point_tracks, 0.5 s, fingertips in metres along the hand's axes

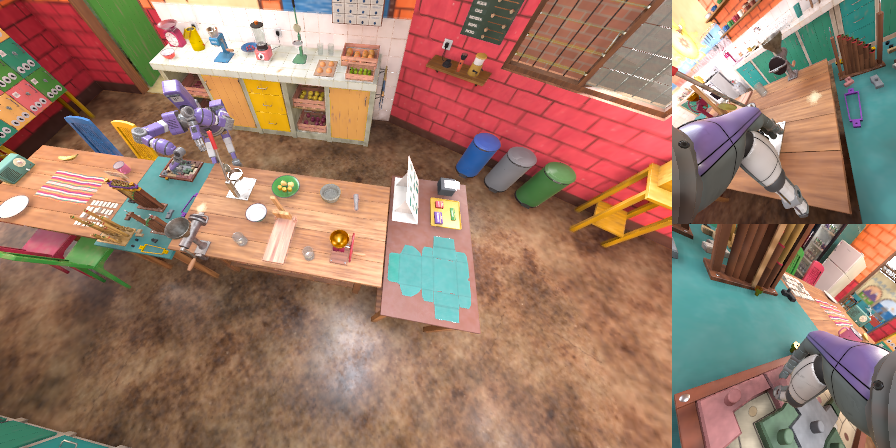R -1345 -435 1933, -5 43 90, -90 37 -23, 4, tips 15 34 124, 16 61 126, 6 45 63, -10 43 56. L -1009 -595 1681, 1 46 89, -33 -84 44, 96, tips 15 12 123, 21 -106 124, 4 -106 125, -13 -107 122. Base. Camera 2298, -1 -46 -89
0: (170.6, 163.2, 1.825)
1: (180.6, 172.2, 1.936)
2: (177.7, 173.0, 1.930)
3 thumb: (0.015, 0.034, 0.124)
4 index: (0.016, 0.061, 0.126)
5 middle: (0.006, 0.045, 0.063)
6 ring: (-0.010, 0.043, 0.056)
10: (191.3, 130.5, 1.575)
11: (200.0, 138.6, 1.707)
12: (201.0, 149.1, 1.656)
13 thumb: (0.015, 0.012, 0.123)
14 index: (0.021, -0.106, 0.124)
15 middle: (0.004, -0.106, 0.125)
16 ring: (-0.013, -0.107, 0.122)
base: (0.000, 0.000, 0.000)

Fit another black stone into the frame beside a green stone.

0: (170.7, 163.3, 1.825)
1: (180.9, 172.1, 1.937)
2: (177.5, 173.2, 1.930)
3 thumb: (0.015, 0.030, 0.124)
4 index: (0.015, 0.063, 0.126)
5 middle: (0.006, 0.044, 0.069)
6 ring: (-0.010, 0.040, 0.064)
